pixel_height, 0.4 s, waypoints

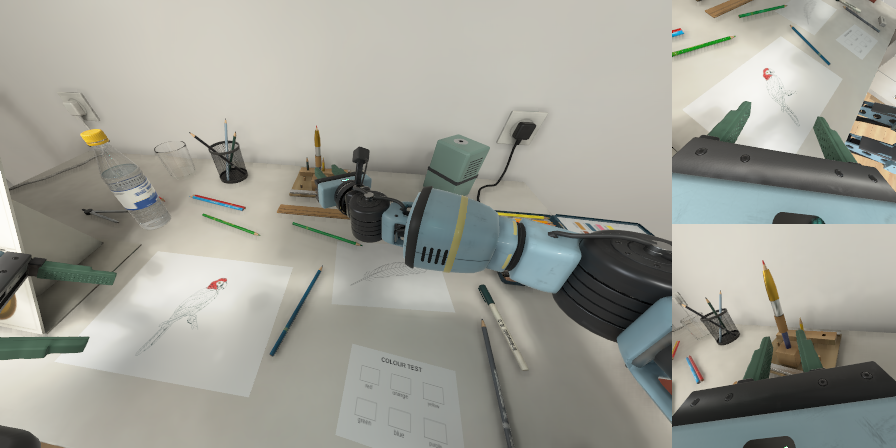R -23 280 489, -39 9 91, 92 3 39, 34. L -330 288 144, 72 64 25, 33 -1 -94, 88. Base. Camera 368, 0 68 73, 100 0 0

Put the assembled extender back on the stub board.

R327169099500500500500 L089306081 B500500500
